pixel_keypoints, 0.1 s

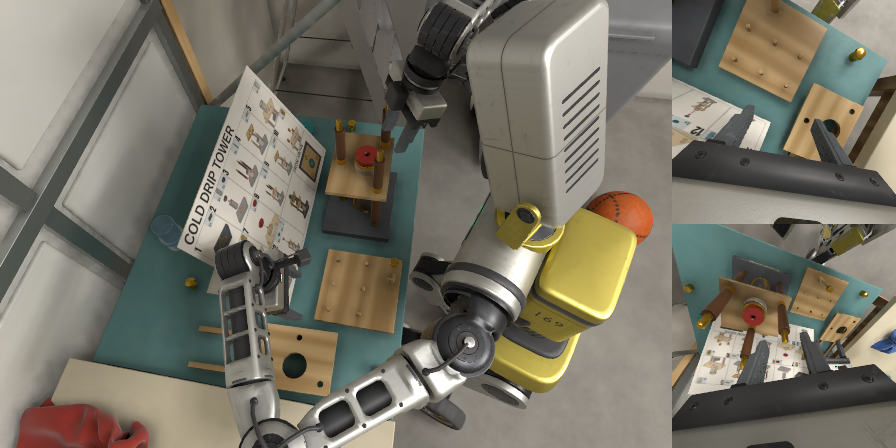R 107 -161 760, -21 53 82, 34 83 -44, 44. L -84 146 865, 37 40 84, 6 89 -45, 80. Base. Camera 971, -5 -45 -89

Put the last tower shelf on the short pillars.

R605280495570341496584380496 L432614512456675511461604510 B500500500
